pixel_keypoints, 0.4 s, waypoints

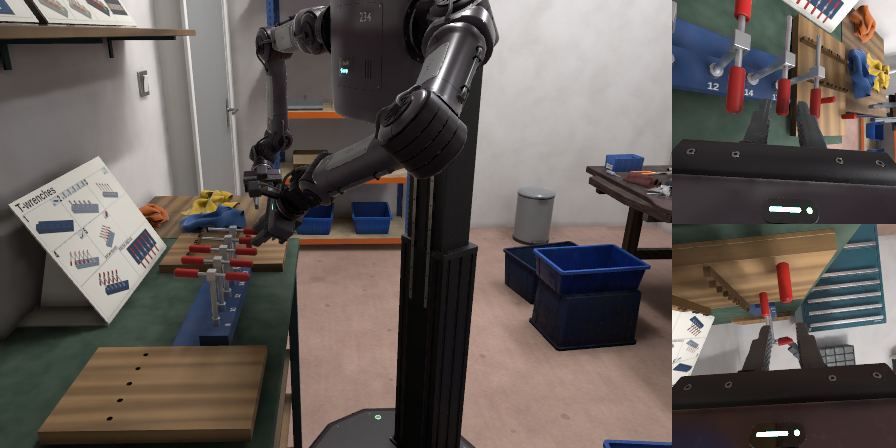R -207 -58 1508, 10 74 -66, 99 -7 7, 27. L -170 22 1151, -58 46 67, 3 -82 58, 27. Base. Camera 568, -1 -94 -34

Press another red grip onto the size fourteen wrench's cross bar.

R430443514422485513438485514 L450475500 B500500500
